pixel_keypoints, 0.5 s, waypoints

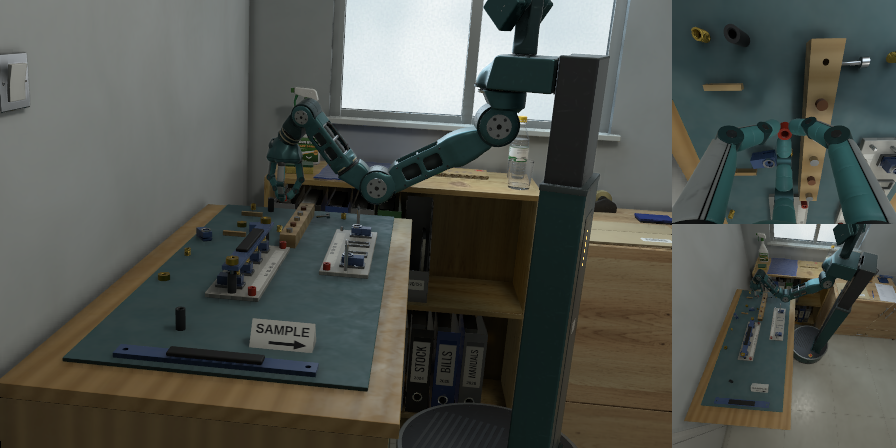R -144 -81 1987, -5 96 27, 79 20 -57, 13, tips 0 -14 153, 13 8 152, -12 7 153. Base. Camera 1409, 5 -96 -27

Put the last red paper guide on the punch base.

R448390501445454499449456502t500503499i496498498m504497498 B499500500
